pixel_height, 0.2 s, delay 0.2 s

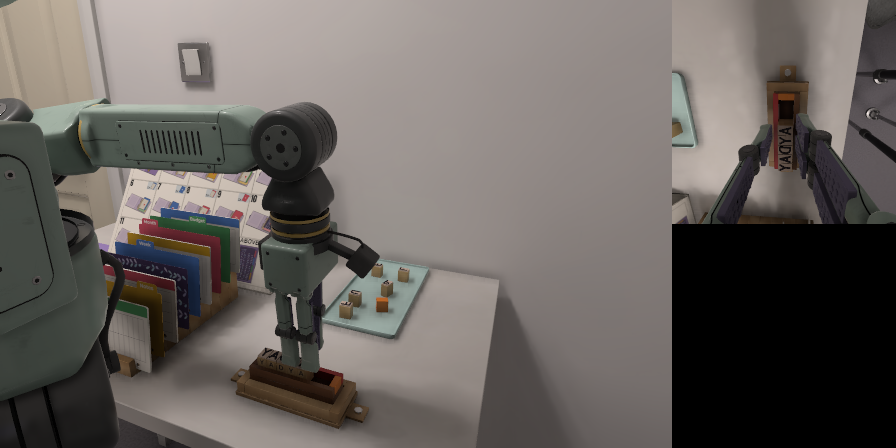R -33 306 438, 3 100 6, -39 6 -92, 27. Base. Camera 387, 0 33 94, 100 0 0

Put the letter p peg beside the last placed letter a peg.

R322306111508475489500
